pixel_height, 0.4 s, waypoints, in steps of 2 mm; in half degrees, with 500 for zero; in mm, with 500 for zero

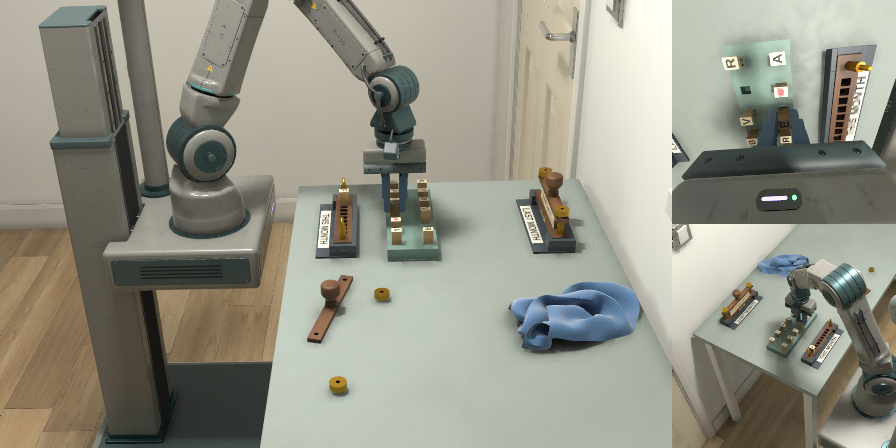R 77 750 1493, 0 100 0, -100 0 3, 17. Camera 1594, -2 47 88, 100 4 0

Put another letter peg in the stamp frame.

R381175449500500500483
